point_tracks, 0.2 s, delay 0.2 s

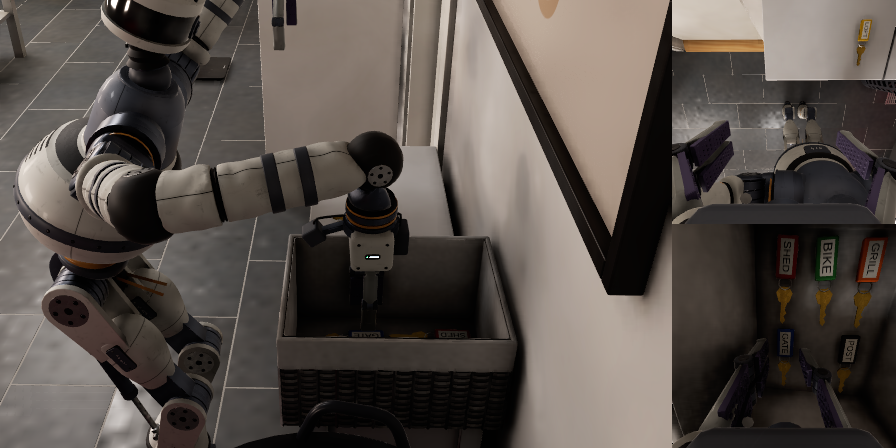R 42 110 1027, -1 80 60, 3 60 -80, 39. L -97 -339 1381, 0 84 55, -2 55 -84, 120. Camera 725, 0 -83 -55
0: (369.4, 234.7, 0.954)
1: (365.1, 290.1, 1.050)
2: (367.7, 320.3, 1.003)
10: (278.8, -31.8, 1.315)
11: (278.3, 49.6, 1.322)
12: (284.1, 23.0, 1.439)

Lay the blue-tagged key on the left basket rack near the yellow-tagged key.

0: (367.7, 259.3, 0.975)
1: (364.3, 311.4, 1.071)
2: (365.9, 342.0, 1.024)
